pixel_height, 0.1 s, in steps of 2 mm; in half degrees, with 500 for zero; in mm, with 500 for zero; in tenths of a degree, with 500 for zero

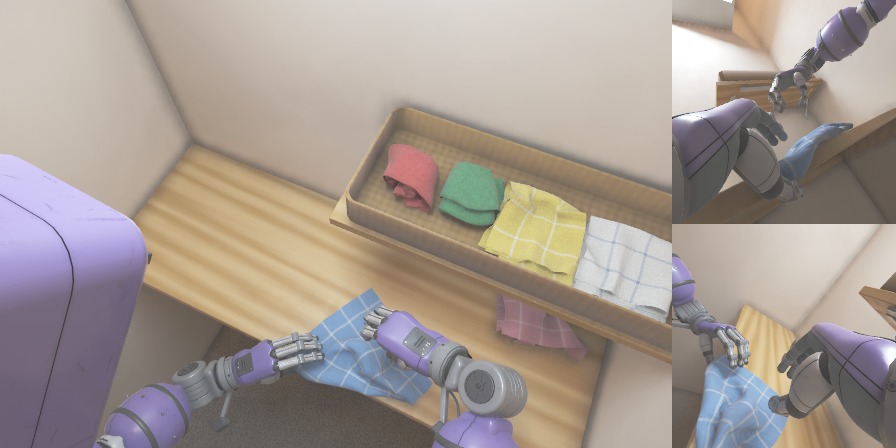R 33 823 233, -28 93 25, -69 -37 62, 33, tips 15 23 124, 21 71 125, 4 71 125, -13 71 122. L -97 946 238, 88 41 22, -40 91 -10, 61, tips 15 -10 124, 21 -86 125, 4 -88 125, -13 -85 122. Base. Camera 1748, -4 87 49, 100 5 0

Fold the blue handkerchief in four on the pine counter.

R380343462500500500499t500501500i500500500m500500500r500499500 L307362403500500500503t500503500i500499500m500500500r500499500 B500500500
